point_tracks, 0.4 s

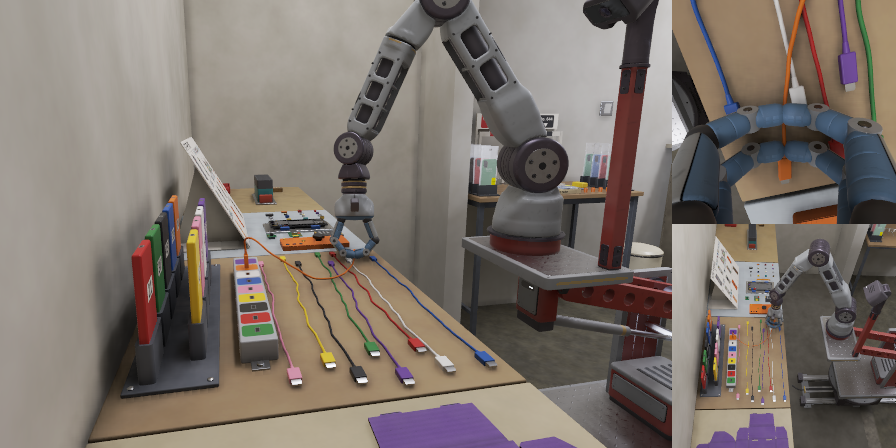R 42 79 1102, 0 100 2, -100 0 -1, 0, tips 18 -5 131, 18 5 131, -18 7 130, -18 -7 130. Base. Camera 310, 0 -98 -21
0: (353.0, 205.6, 1.100)
1: (357.5, 257.1, 1.102)
2: (348.9, 257.1, 1.102)
3: (0.018, -0.005, 0.131)
4: (0.018, 0.005, 0.131)
5: (-0.018, 0.007, 0.130)
6: (-0.018, -0.007, 0.130)
base: (0.000, 0.000, 0.000)

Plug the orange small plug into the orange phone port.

0: (353.8, 201.4, 1.096)
1: (357.5, 253.3, 1.098)
2: (348.9, 253.2, 1.098)
3: (0.018, 0.000, 0.128)
4: (0.018, -0.003, 0.127)
5: (-0.018, 0.002, 0.128)
6: (-0.018, -0.002, 0.128)
